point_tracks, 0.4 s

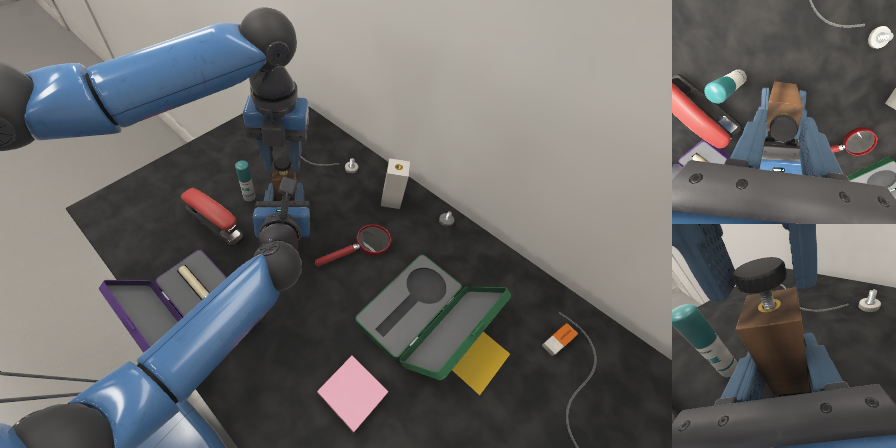R -100 -64 754, -5 -57 82, 100 -1 5, 44. L -96 -112 679, -3 58 81, 100 7 -1, 38. Base. Camera 619, 3 -58 -82
0: (280.6, 225.7, 0.656)
1: (268.7, 191.1, 0.753)
2: (301.1, 190.8, 0.756)
10: (274.8, 104.8, 0.582)
11: (297.6, 161.7, 0.679)
12: (265.2, 159.5, 0.680)
base: (0.000, 0.000, 0.000)

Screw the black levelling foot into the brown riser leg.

0: (280.6, 225.6, 0.656)
1: (271.1, 191.1, 0.753)
2: (298.8, 190.8, 0.756)
10: (274.4, 104.9, 0.582)
11: (292.7, 152.4, 0.692)
12: (269.0, 169.5, 0.666)
